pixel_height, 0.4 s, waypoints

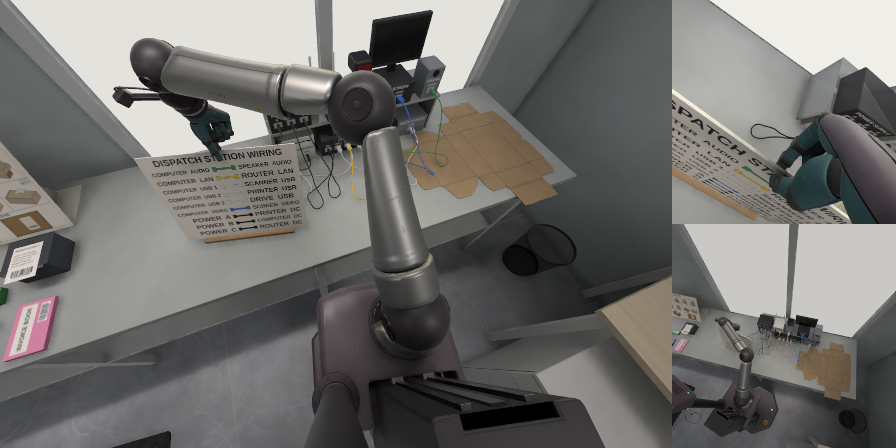R -301 462 464, 12 94 -33, -14 34 93, 0, tips 16 37 124, 17 52 125, 7 45 62, -10 43 56, -22 42 51. Base. Head -6 61. Camera 750, 0 87 49, 100 0 0

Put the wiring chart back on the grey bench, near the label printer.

R218153288500500500522t499483500i497523500m500499505r500499504l500499504 B500500500
